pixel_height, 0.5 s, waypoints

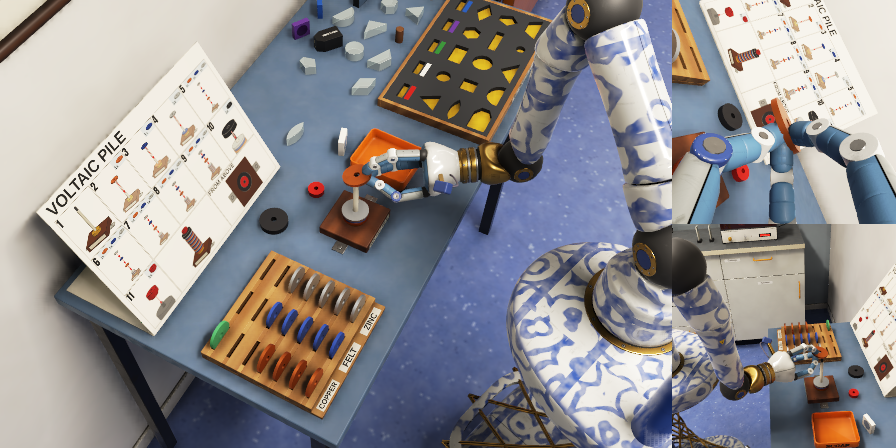R 55 1019 818, -99 12 -2, -8 -48 87, 1, tips 0 -7 146, 9 7 146, -6 2 145. Base. Camera 1171, 0 82 57, 100 0 0

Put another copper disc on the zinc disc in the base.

R369171144501498505501t500512493i482489488m517493489 B500500500
